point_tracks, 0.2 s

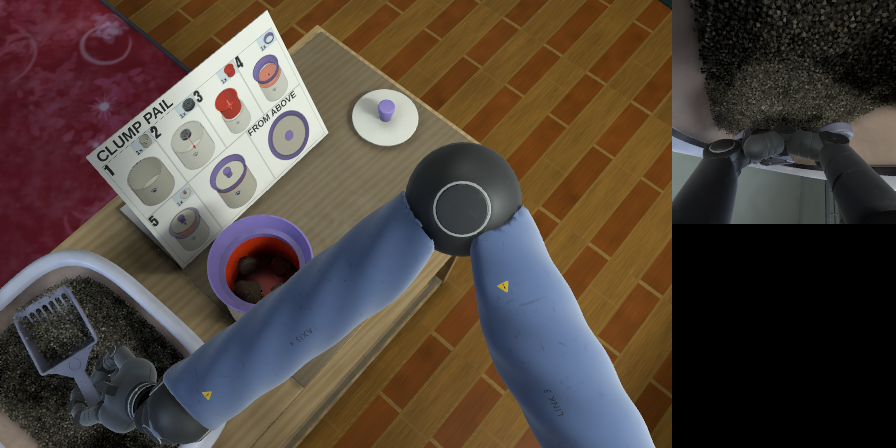R -403 260 1053, -67 -1 74, -31 91 -28, 0, tips 0 -2 164, 15 -23 122, -15 33 178. Base. Camera 1173, 0 -40 -92
0: (125.9, 392.1, 0.965)
1: (97.9, 371.6, 1.056)
2: (92.9, 383.2, 1.050)
3: (0.000, -0.002, 0.164)
4: (0.015, -0.023, 0.122)
5: (-0.015, 0.033, 0.178)
base: (0.000, 0.000, 0.000)

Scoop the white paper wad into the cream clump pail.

0: (131.7, 395.5, 0.939)
1: (101.2, 379.1, 1.030)
2: (96.9, 391.3, 1.024)
3: (0.000, 0.003, 0.162)
4: (0.015, -0.022, 0.123)
5: (-0.015, 0.015, 0.173)
